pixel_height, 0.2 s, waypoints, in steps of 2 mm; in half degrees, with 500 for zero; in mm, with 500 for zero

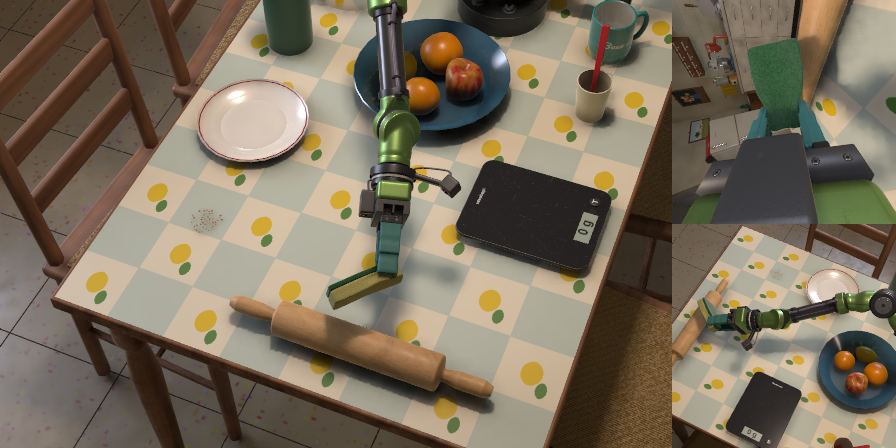R 9 1317 925, -10 39 -91, -11 91 40, 40. Camera 2180, -4 79 61, 100 5 0

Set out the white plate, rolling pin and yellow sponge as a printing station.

R375292419488511487499
